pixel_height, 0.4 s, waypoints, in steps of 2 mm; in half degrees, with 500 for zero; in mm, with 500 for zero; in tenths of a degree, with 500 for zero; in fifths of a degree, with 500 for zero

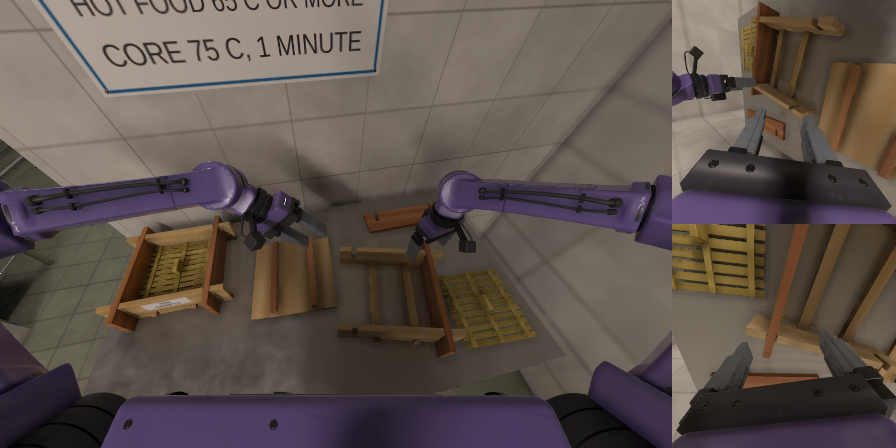R 252 524 334, 1 100 0, -91 0 -42, 94. L -54 413 293, 71 71 0, -71 71 0, 50. Base. Head 0 52. Camera 1494, 0 78 62, 100 0 0

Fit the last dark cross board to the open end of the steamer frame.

R414216491501444500500 L311234541 B500500500
